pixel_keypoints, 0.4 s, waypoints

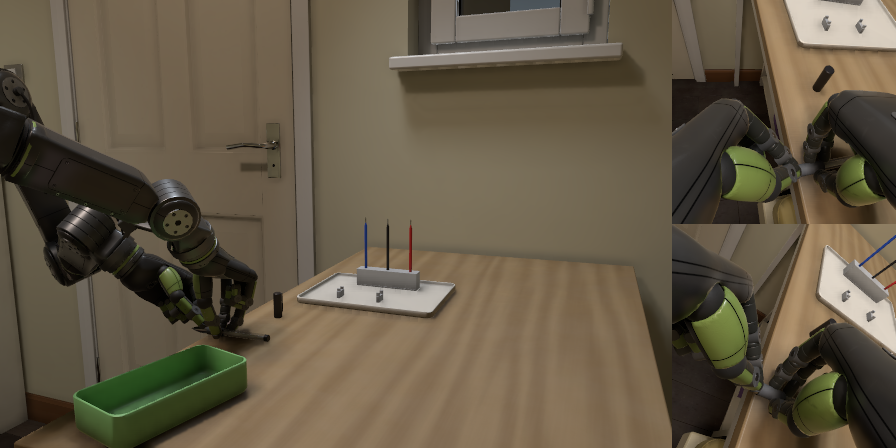R -175 156 898, 1 98 17, 50 -16 85, 5, tips 13 34 124, 21 54 125, 4 55 124, -11 43 56, -22 42 51. L -208 152 912, 60 73 -33, -36 -12 -93, 0, tips 18 -43 124, 18 -49 125, 6 -44 68, -10 -42 60, -21 -40 55. Base. Camera 317, -2 -99 -17

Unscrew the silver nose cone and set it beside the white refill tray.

R381546501380663504389657499t507532486i499485494m501489495r500500500l500500500 L336572519363655502370658502t500477489i503521489m500500498r499500499l500500500 B500500500
